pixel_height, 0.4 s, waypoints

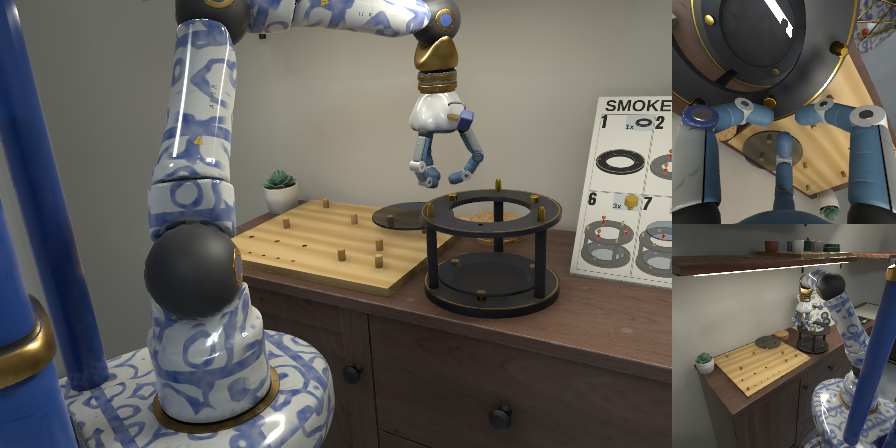R 145 268 929, 0 100 0, -97 0 24, 24, tips 0 -20 132, 18 11 133, -17 10 133. Base. Camera 431, -3 33 94, 100 9 0

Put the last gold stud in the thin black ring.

R344187156500500500499t500500500i500500500m500500500 B500500500
